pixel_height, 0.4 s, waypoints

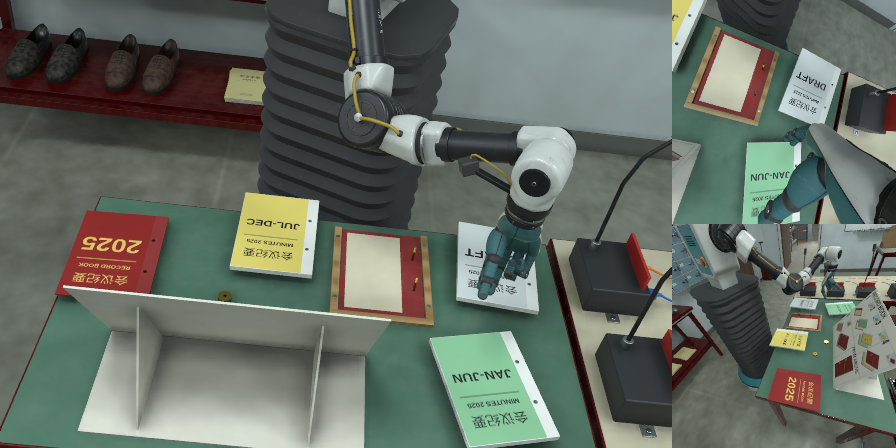R 328 834 822, -25 79 -56, 30 61 73, 96, tips 15 -12 123, 23 106 124, 6 106 125, -10 40 66, -21 39 60. Base. Camera 991, 7 66 75, 99 -11 0

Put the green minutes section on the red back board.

R490285154504493502500t500500500i499500500m499500500r500500500l501499501
